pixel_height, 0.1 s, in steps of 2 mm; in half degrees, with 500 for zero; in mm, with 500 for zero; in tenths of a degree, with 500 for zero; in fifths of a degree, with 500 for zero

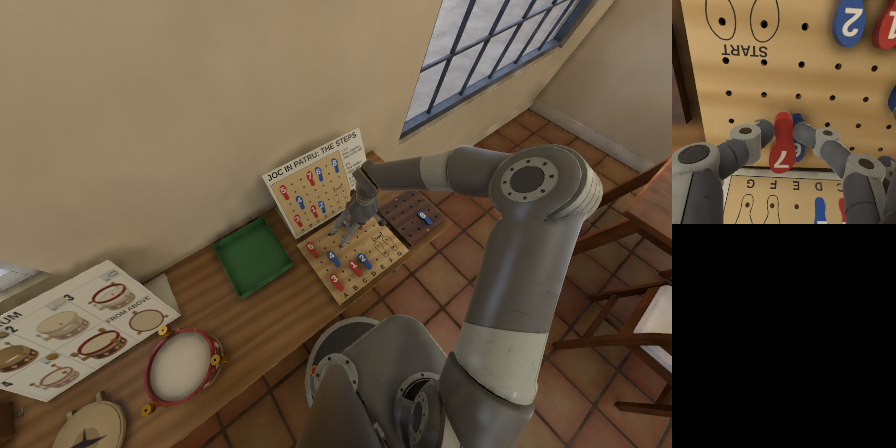R 91 798 417, -2 100 -1, -80 -2 -60, 18, tips 0 -22 176, 30 109 168, 0 19 178, -30 109 168. Base. Head 56 62. Camera 1686, 0 89 46, 100 0 0

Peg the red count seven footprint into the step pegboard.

R347227442500500500485t500505499i500495503m500492498r500495503 B500500500 E499500
